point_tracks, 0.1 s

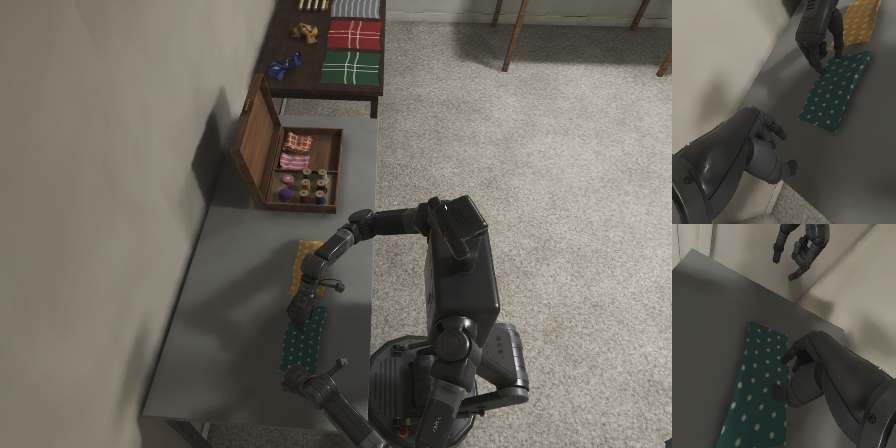R -102 336 1585, 0 63 78, -45 70 -56, 22, tips 15 21 124, 16 72 125, 7 44 74, -10 40 66, -22 39 60. L -103 486 1407, 1 62 79, 73 53 -42, 22, tips 15 -21 124, 15 -73 125, 6 -43 74, -10 -40 66, -21 -39 60. Base. Camera 2336, -2 -62 -78
0: (302.9, 304.8, 1.492)
1: (307.9, 317.1, 1.597)
2: (301.8, 327.1, 1.574)
3: (0.015, 0.021, 0.124)
4: (0.016, 0.072, 0.125)
5: (0.007, 0.044, 0.074)
6: (-0.010, 0.040, 0.066)
7: (-0.022, 0.039, 0.060)
10: (298.0, 369.6, 1.313)
11: (305.7, 389.1, 1.398)
12: (295.9, 379.5, 1.416)
13: (0.015, -0.021, 0.124)
14: (0.015, -0.073, 0.125)
15: (0.006, -0.043, 0.074)
16: (-0.010, -0.040, 0.066)
17: (-0.021, -0.039, 0.060)
base: (0.000, 0.000, 0.000)

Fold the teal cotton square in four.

0: (299.2, 307.1, 1.483)
1: (304.2, 319.1, 1.589)
2: (299.5, 329.8, 1.565)
5: (0.007, 0.043, 0.074)
7: (-0.021, 0.039, 0.060)
10: (294.3, 371.9, 1.299)
11: (302.4, 391.8, 1.384)
12: (293.1, 381.5, 1.403)
13: (0.015, -0.020, 0.124)
14: (0.014, -0.073, 0.125)
17: (-0.022, -0.039, 0.059)
